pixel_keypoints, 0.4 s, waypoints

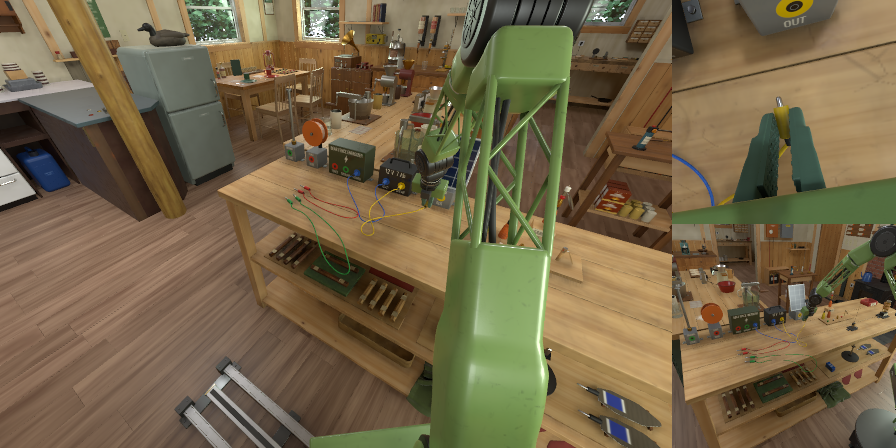R 346 -71 1014, 19 53 82, 85 32 -41, 12. Base. Head -6 38. Camera 1502, 0 -79 -62

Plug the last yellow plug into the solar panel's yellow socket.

R602442521596471516601474520 B500500500
